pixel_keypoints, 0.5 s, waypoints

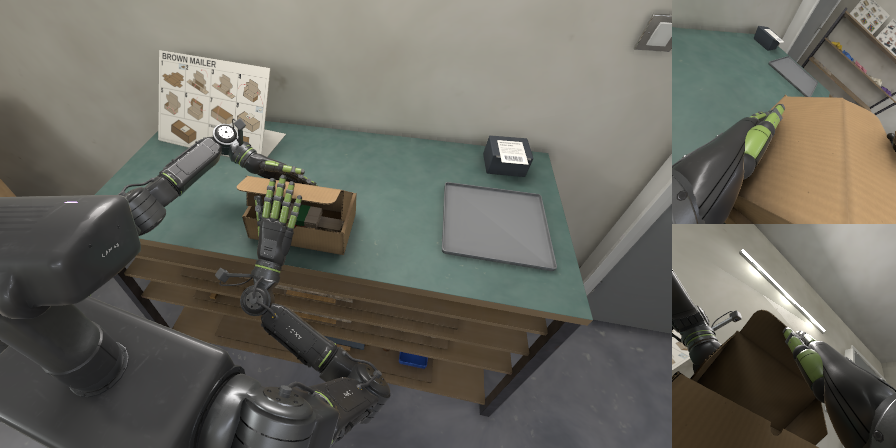R -125 -32 889, 30 -61 74, 4 -76 -64, 30, tips 56 104 74, 27 145 95, 5 154 102, -17 145 97, -40 125 83. L -141 -73 966, 31 91 -29, -88 15 -46, 29, tips 56 -104 74, 27 -140 101, 3 -156 99, -18 -145 96, -40 -124 84. Base. Camera 1564, -2 -68 -73

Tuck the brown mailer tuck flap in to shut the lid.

R436530542454498540453477549t499500500i500497504m499499500r500500501l503489510 L435402501439461501453459497t500499500i499496494m503505507r501503503l500501501 B500500500
